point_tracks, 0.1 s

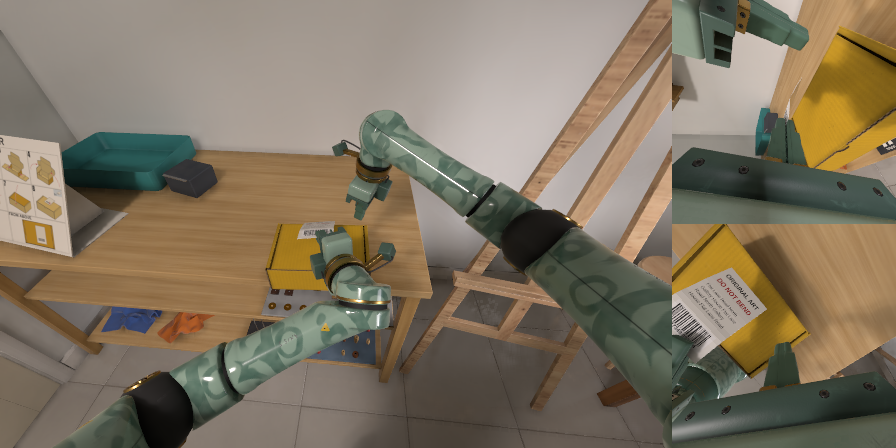R 56 -24 629, -12 64 76, 46 -64 61, 0. L -30 27 563, -33 -42 85, 8 88 46, 0. Base. Head -11 43. Camera 569, 0 -73 -68
0: (370.0, 172.6, 0.538)
1: (357.0, 215.2, 0.623)
2: (360.5, 210.0, 0.636)
10: (340.6, 267.9, 0.462)
11: (321.1, 240.2, 0.568)
12: (320.1, 231.9, 0.559)
base: (0.000, 0.000, 0.000)
head: (-0.190, 0.746)

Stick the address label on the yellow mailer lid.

0: (369.1, 168.5, 0.545)
1: (355.7, 211.5, 0.629)
2: (359.8, 206.8, 0.641)
10: (351.0, 269.3, 0.474)
11: (330.7, 241.9, 0.581)
12: (329.8, 234.0, 0.572)
